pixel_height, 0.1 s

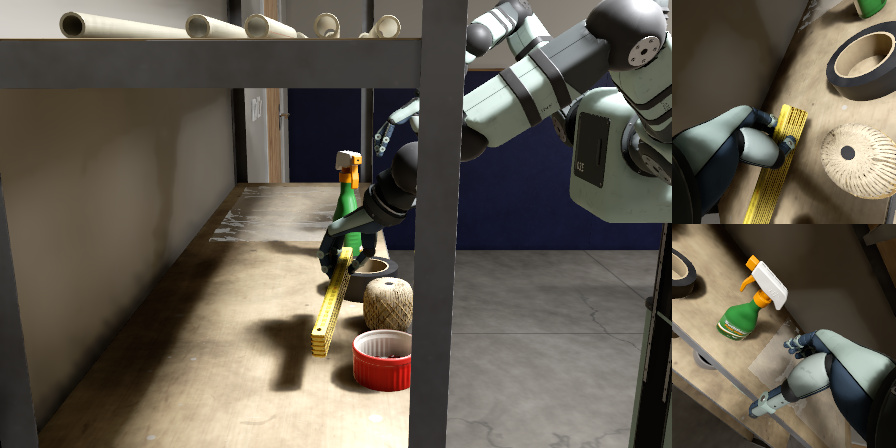R 143 203 1345, 0 100 0, -100 0 0, 81, tips 13 -10 103, 18 89 104, 3 90 105, -11 90 102. L 21 316 890, -6 100 2, 86 6 -50, 9, tips 19 -42 97, 18 -67 108, 3 -61 105, -10 -57 102. Camera 410, 0 26 97, 100 0 0

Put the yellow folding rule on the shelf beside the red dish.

R402151208 L348294072487500499491t501475478i500513499m501511497r500504499
